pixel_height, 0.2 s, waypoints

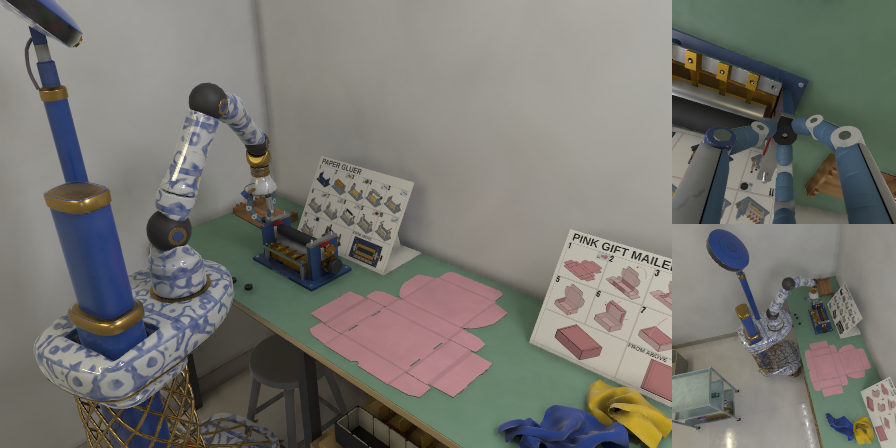R -271 763 1692, -1 100 0, -55 0 84, 19, tips 0 -17 146, 16 8 146, -15 10 146. Base. Camera 915, -2 43 90, 100 6 0

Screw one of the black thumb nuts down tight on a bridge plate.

R264216152500557500485t500511495i486493493m513493494
